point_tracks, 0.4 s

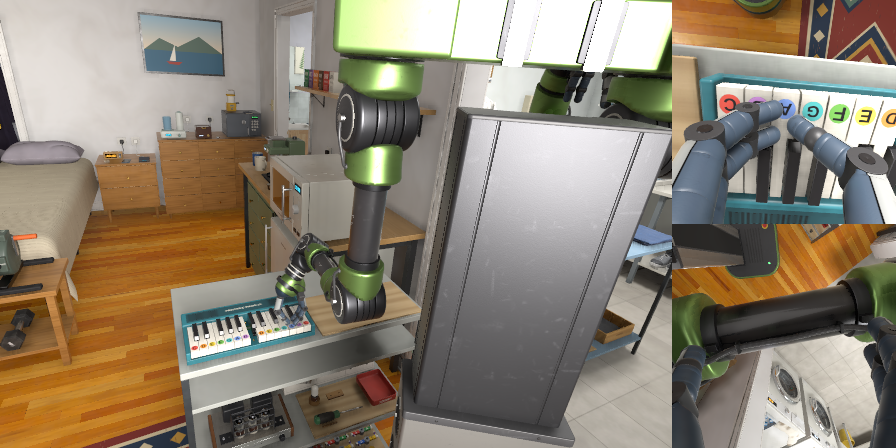R 518 -259 785, -6 92 38, 15 -37 92, 126, tips 0 -75 146, 12 74 147, -12 74 147. L -139 294 1178, -2 95 30, -91 11 -41, 4, tips 0 11 145, 12 -10 147, -12 -10 146. Base. Camera 1641, 6 -92 -38
0: (607.1, 31.6, 0.739)
1: (605.2, 99.3, 0.718)
2: (572.5, 94.5, 0.852)
3: (0.000, -0.075, 0.146)
4: (0.012, 0.074, 0.147)
5: (-0.012, 0.074, 0.147)
10: (289.4, 283.1, 1.141)
11: (286.2, 319.2, 1.173)
12: (293.6, 317.6, 1.182)
13: (0.000, 0.011, 0.145)
14: (0.012, -0.010, 0.147)
15: (-0.012, -0.010, 0.146)
base: (0.000, 0.000, 0.000)

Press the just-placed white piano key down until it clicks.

0: (608.3, 31.8, 0.738)
1: (606.5, 99.6, 0.717)
2: (573.6, 94.7, 0.851)
10: (289.6, 287.5, 1.146)
11: (286.4, 323.4, 1.177)
12: (293.9, 321.7, 1.187)
